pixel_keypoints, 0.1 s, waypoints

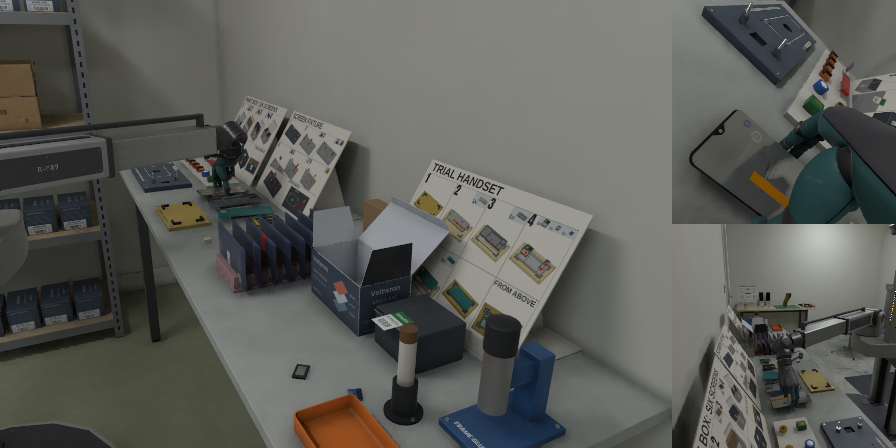R -380 -114 1797, 1 93 36, -50 -31 81, 70, tips 15 4 122, 24 88 122, 6 89 123, -8 30 68, -17 31 60. Base. Camera 1345, 2 -94 -35

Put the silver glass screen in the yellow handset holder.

R383393500390450503383442496t501506500i500494501m500500500r500500499l501500501 B500500500
